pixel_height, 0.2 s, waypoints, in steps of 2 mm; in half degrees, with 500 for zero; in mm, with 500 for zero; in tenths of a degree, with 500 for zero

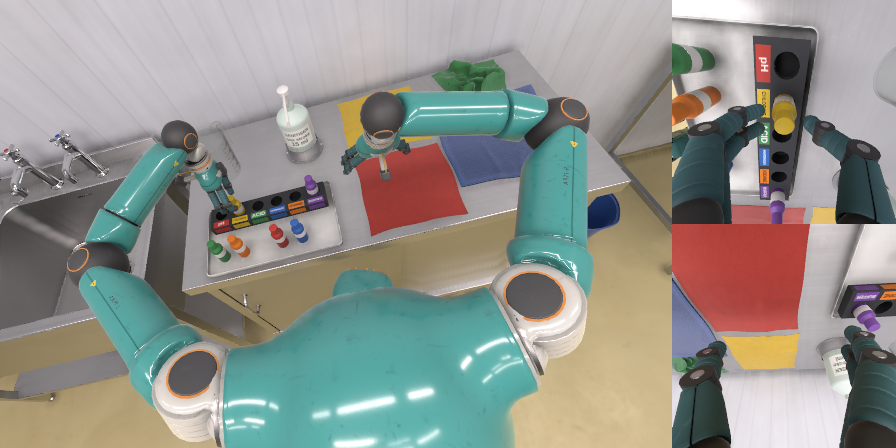R -11 586 523, -9 90 42, -98 -1 -19, 126, tips 0 -75 146, 12 74 147, -12 74 147. L -418 671 515, 0 100 1, -19 -1 98, 42, tips 0 30 145, 12 -29 146, -12 -29 147. Base. Camera 1665, -15 85 51, 98 18 0

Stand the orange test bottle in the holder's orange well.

R375157539 L224194510501500501501t500500500i500500500m500500500 B500500500
